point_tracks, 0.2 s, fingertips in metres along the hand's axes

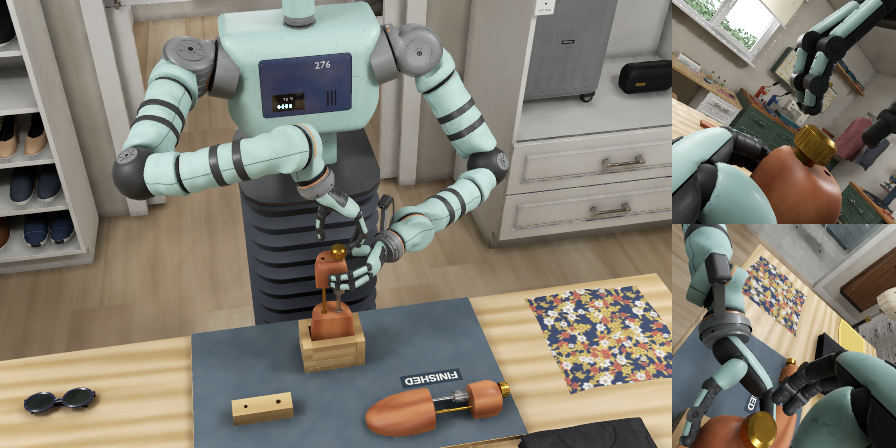R 3 26 1326, -15 78 61, 98 20 -2, 42, tips 12 12 104, 20 66 105, 6 67 105. L -8 82 1373, -98 15 -9, -16 -58 80, 51, tips 12 -8 104, 17 -71 105, 3 -71 105. Base. Camera 1153, -1 -78 -62
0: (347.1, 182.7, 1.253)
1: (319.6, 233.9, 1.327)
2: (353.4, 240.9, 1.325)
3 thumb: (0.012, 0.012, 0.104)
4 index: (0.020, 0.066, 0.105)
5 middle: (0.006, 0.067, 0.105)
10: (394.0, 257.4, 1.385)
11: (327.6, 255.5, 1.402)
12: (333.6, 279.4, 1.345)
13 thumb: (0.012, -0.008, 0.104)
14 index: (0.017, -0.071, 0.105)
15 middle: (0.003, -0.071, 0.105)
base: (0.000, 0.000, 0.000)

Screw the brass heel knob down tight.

0: (328.1, 170.6, 1.240)
1: (301.4, 223.0, 1.314)
2: (335.4, 230.0, 1.313)
10: (394.1, 257.1, 1.385)
11: (327.5, 254.7, 1.403)
12: (333.8, 279.7, 1.344)
13 thumb: (0.012, -0.006, 0.104)
14 index: (0.017, -0.073, 0.105)
15 middle: (0.003, -0.073, 0.105)
